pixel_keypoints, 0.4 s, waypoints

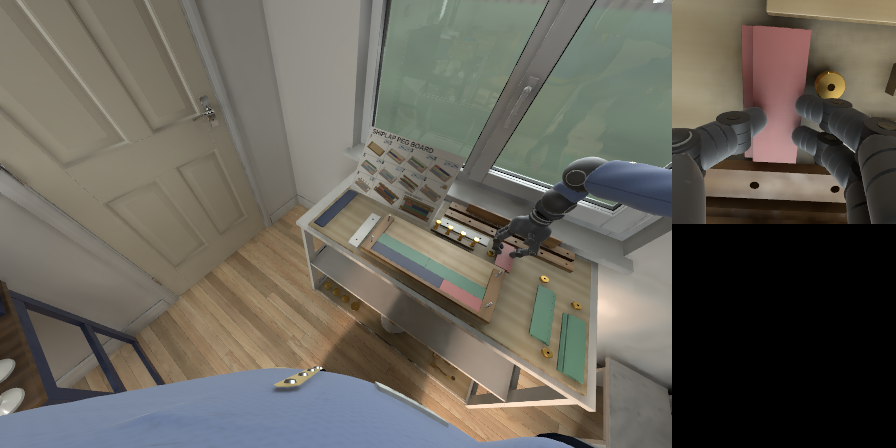R 654 100 859, 0 64 77, -80 -46 38, 23, tips 0 -27 177, 15 19 179, -15 18 179. Base. Camera 1508, -1 -65 -76

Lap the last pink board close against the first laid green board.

R689509496673540500665534493t500503499i500495499m500495499 B500500500
